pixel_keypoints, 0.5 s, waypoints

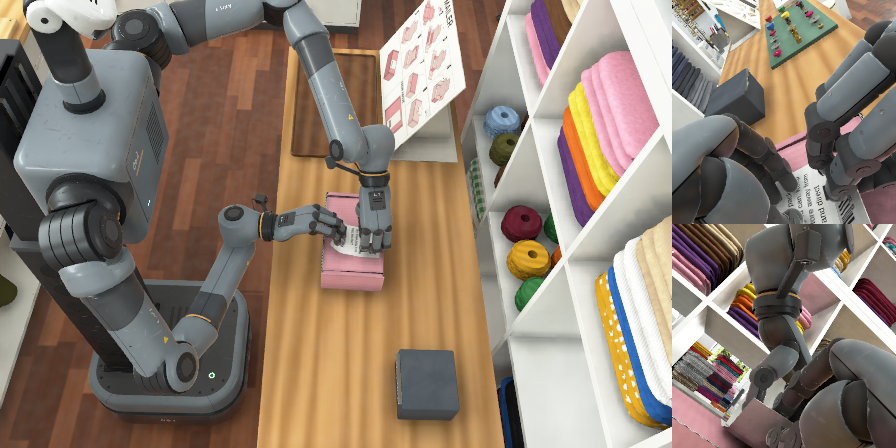R 4 16 1274, 83 37 41, 55 -42 -72, 0, tips 17 39 123, 24 55 125, 6 56 124, -13 49 118. L 63 34 1284, -9 58 81, -19 -81 56, 14, tips 17 -34 122, 25 -65 124, 6 -64 123, -14 -68 121. Base. Camera 1991, 5 -55 -83

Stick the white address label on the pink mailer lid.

R454478500495515506506503494t500486500i501509500m500507500r499514502 L534474503524508507529538499t500514503i501496501m500493503r499500500 B500500500
